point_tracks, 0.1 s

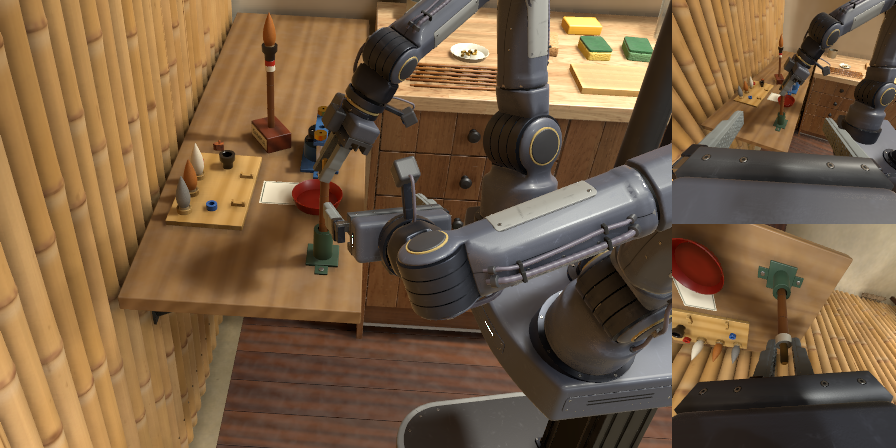R -20 -91 1203, -47 77 43, 30 60 -74, 21. L 50 -20 901, -22 -31 92, 97 -10 20, 110. Base. Camera 860, 4 -79 -61
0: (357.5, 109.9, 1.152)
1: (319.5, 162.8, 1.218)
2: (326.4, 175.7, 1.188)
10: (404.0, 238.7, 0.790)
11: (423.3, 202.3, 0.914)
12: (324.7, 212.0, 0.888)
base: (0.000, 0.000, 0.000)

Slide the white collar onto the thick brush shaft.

0: (357.6, 110.5, 1.152)
1: (321.4, 166.6, 1.211)
2: (324.9, 173.0, 1.196)
10: (403.9, 238.8, 0.790)
11: (423.2, 202.3, 0.914)
12: (324.6, 212.1, 0.888)
